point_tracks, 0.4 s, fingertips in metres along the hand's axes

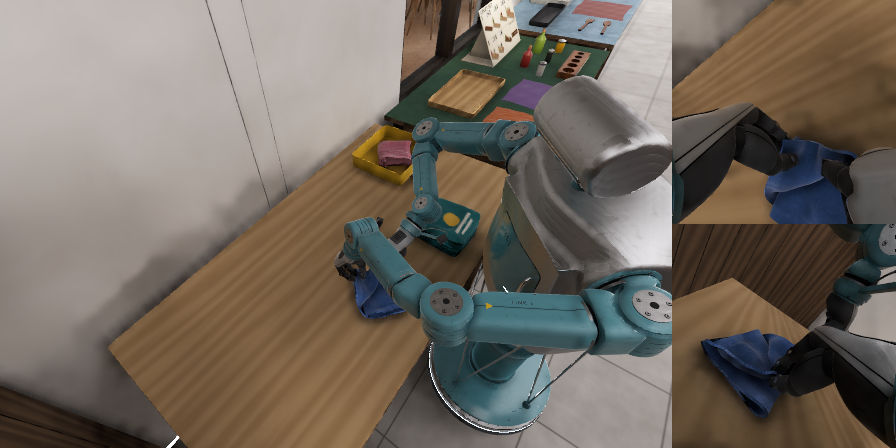R 150 144 1021, -16 83 53, -84 17 -52, 0, tips 16 36 125, 24 51 126, 3 50 126. L 66 152 1006, 44 69 58, 83 -7 -55, 6, tips 16 -35 124, 21 -55 126, 4 -56 125. Base. Camera 1719, -7 -66 -75
0: (395.6, 238.7, 0.958)
1: (387.8, 270.2, 1.027)
2: (382.7, 271.8, 1.016)
3 thumb: (0.016, 0.036, 0.125)
4 index: (0.024, 0.051, 0.126)
5 middle: (0.003, 0.050, 0.126)
10: (339.8, 248.1, 0.937)
11: (361.3, 274.5, 0.999)
12: (353.6, 274.4, 1.013)
13 thumb: (0.016, -0.035, 0.124)
14 index: (0.021, -0.055, 0.126)
15 middle: (0.004, -0.056, 0.125)
base: (0.000, 0.000, 0.000)

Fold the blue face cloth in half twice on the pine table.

0: (395.5, 238.7, 0.957)
1: (387.7, 270.3, 1.027)
2: (382.6, 271.9, 1.016)
3 thumb: (0.017, 0.055, 0.118)
4 index: (0.020, 0.038, 0.120)
5 middle: (0.004, 0.044, 0.122)
10: (338.7, 248.1, 0.938)
11: (359.1, 274.3, 1.003)
12: (353.1, 274.1, 1.014)
13 thumb: (0.015, -0.041, 0.124)
14 index: (0.021, -0.047, 0.125)
15 middle: (0.004, -0.048, 0.125)
